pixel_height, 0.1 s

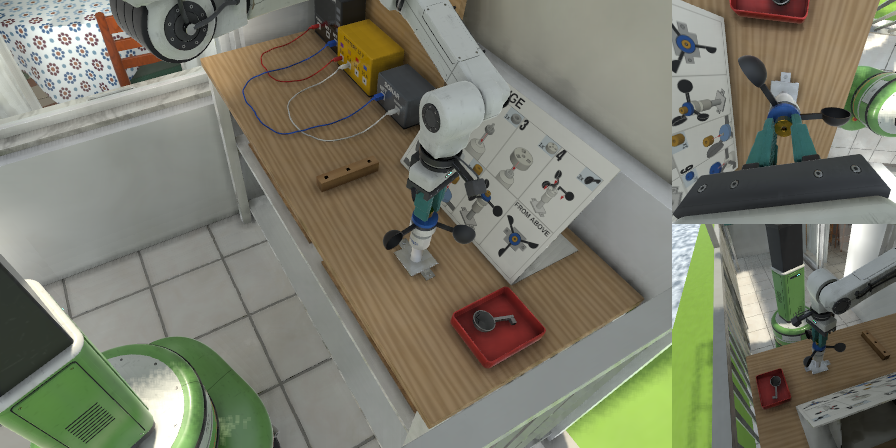R 175 675 595, 0 100 0, -72 0 -70, 23. Base. Camera 842, 0 77 64, 100 0 0

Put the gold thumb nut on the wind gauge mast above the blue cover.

R427205172500500500515 B500500500
